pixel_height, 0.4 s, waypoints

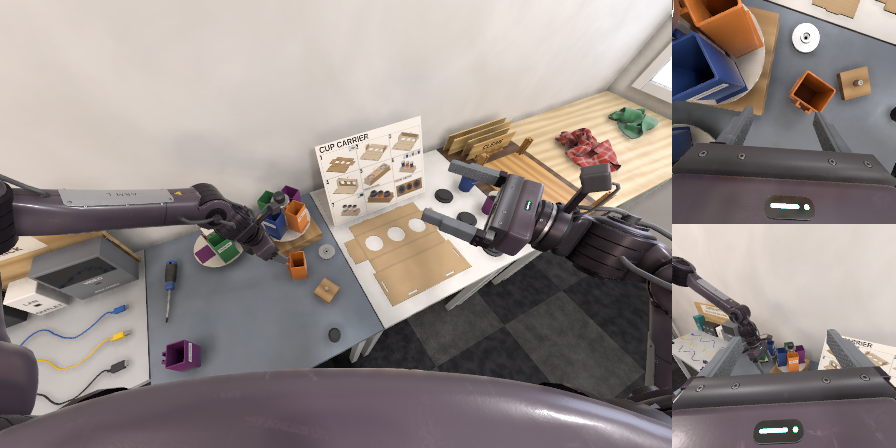R 172 295 276, -84 7 54, 54 -4 84, 110. L -178 657 375, 27 94 20, 60 0 -80, 78. Base. Camera 791, 0 81 58, 100 0 0

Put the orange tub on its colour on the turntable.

R444189495 L290254123499550502501 B500500500
